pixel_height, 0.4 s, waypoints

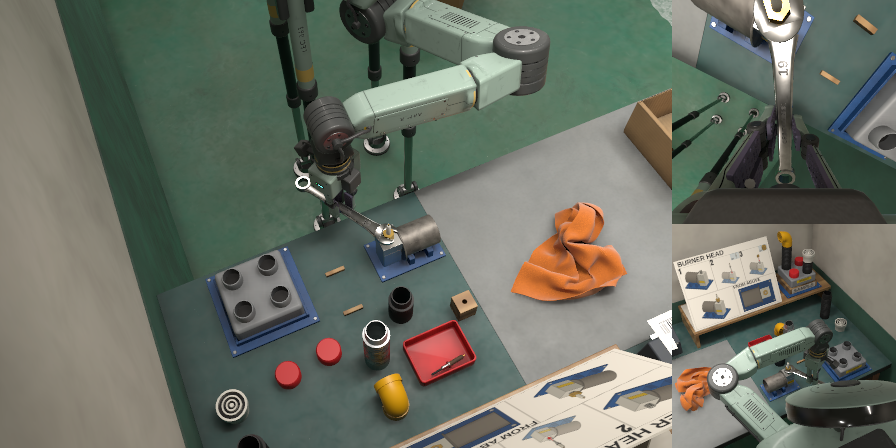R -69 1077 660, 0 100 1, -63 1 -78, 19. Camera 1184, -6 87 50, 100 7 0

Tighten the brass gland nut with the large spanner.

R365186106501563498481
